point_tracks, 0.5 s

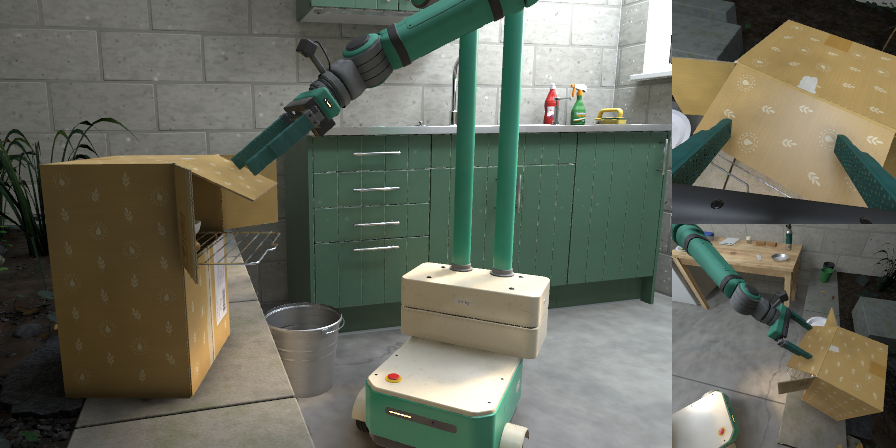R -146 -102 859, -74 66 -15, -34 -16 93, 128. Camera 907, -1 -98 -18
0: (300.6, 116.0, 0.878)
1: (255.1, 164.1, 0.791)
2: (238.8, 159.3, 0.928)

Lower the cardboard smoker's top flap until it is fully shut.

0: (291.3, 168.8, 0.897)
1: (242.0, 216.4, 0.807)
2: (227.8, 204.0, 0.944)
